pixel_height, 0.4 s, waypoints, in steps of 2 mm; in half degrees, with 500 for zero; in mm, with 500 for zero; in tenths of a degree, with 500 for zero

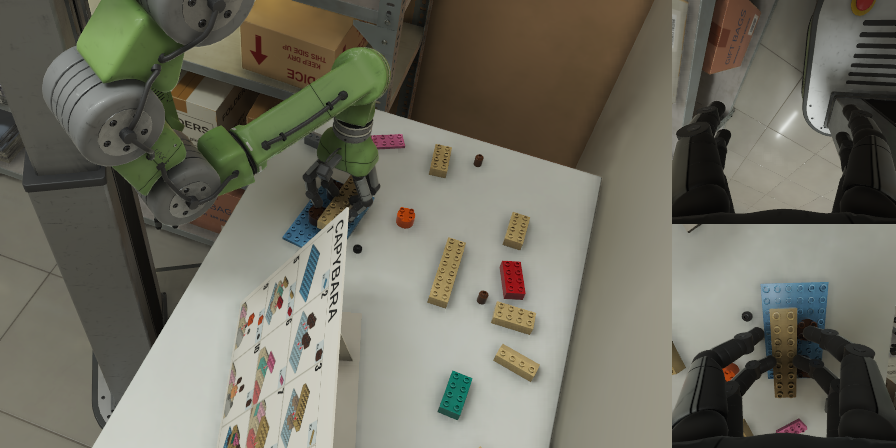R 65 954 789, -6 99 -11, -88 0 48, 43, tips 18 -29 147, 18 30 147, -18 18 144, -18 -17 144. L -312 1331 1096, -10 99 11, 17 13 -98, 126, tips 18 74 147, 18 -74 147, -18 -74 147, -18 74 147. Base. Camera 1815, 5 79 61, 100 -6 0

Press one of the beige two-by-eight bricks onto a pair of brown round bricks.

R339199432499498501500t500500500i500500500m500485494r500515494 L164195242501500500500 B500500500
